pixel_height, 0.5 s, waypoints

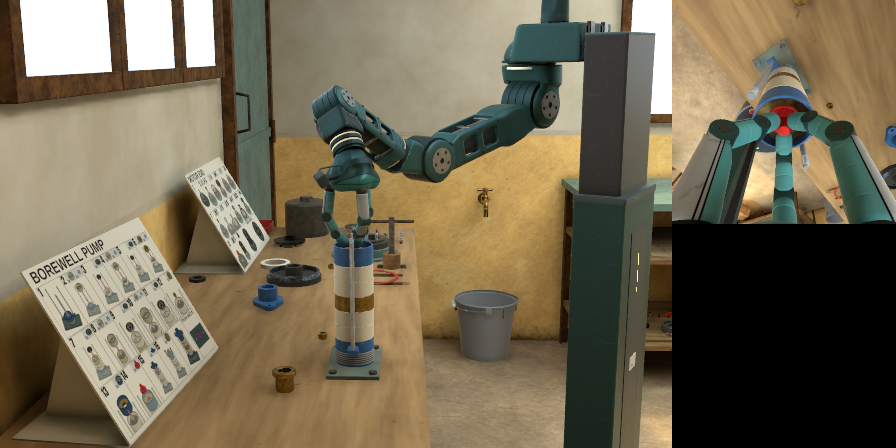R 25 324 1462, 0 100 0, -41 0 91, 11, tips 0 -14 152, 11 7 153, -13 7 153. Base. Camera 565, 0 20 98, 100 2 0

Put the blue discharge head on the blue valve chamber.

R337196314500510500537t500479500i519511500m482511500 B500500500
